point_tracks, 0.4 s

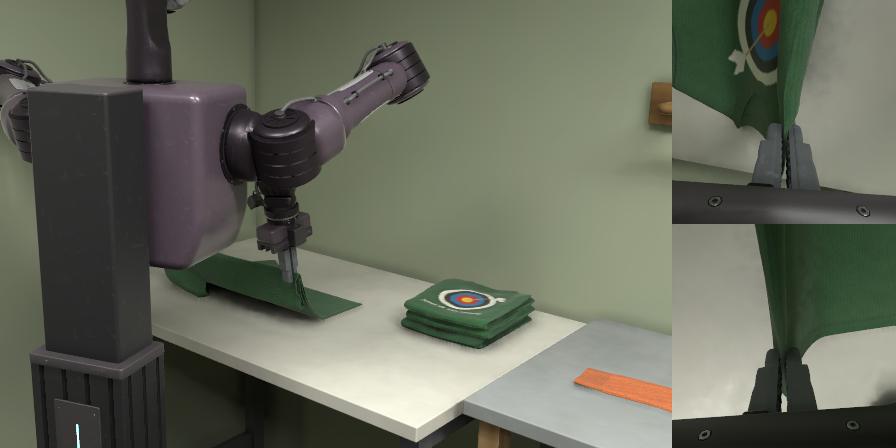R -93 104 1728, 9 93 37, 65 -34 68, 4. L -411 30 1995, 10 92 37, -65 35 -68, 4. Base. Camera 1422, 2 -97 -25
0: (282.0, 219.4, 1.684)
1: (284.9, 276.6, 1.720)
2: (293.1, 272.1, 1.736)
10: (150.0, 187.6, 1.951)
11: (155.3, 237.6, 1.987)
12: (163.4, 234.0, 2.003)
base: (0.000, 0.000, 0.000)

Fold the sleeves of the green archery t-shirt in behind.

0: (271.1, 234.7, 1.667)
1: (276.7, 290.9, 1.708)
2: (284.8, 285.6, 1.724)
10: (139.7, 200.3, 1.935)
11: (147.7, 249.5, 1.977)
12: (155.3, 245.5, 1.991)
